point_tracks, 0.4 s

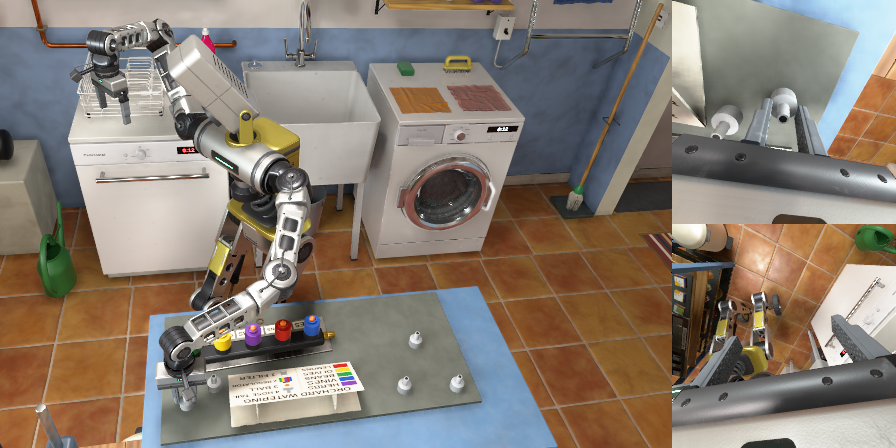R -644 -327 1682, -8 76 65, -75 -48 46, 110. L -368 422 1414, -8 76 65, -98 7 -19, 29. Base. Camera 1316, 8 -76 -65
0: (106.5, 72.7, 1.604)
1: (126.8, 119.6, 1.652)
2: (101.3, 102.4, 1.712)
10: (179.7, 366.3, 1.336)
11: (174.2, 396.8, 1.409)
12: (194.8, 394.3, 1.418)
base: (0.000, 0.000, 0.000)

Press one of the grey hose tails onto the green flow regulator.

10: (179.9, 365.9, 1.335)
11: (180.3, 395.7, 1.411)
12: (188.7, 394.7, 1.414)
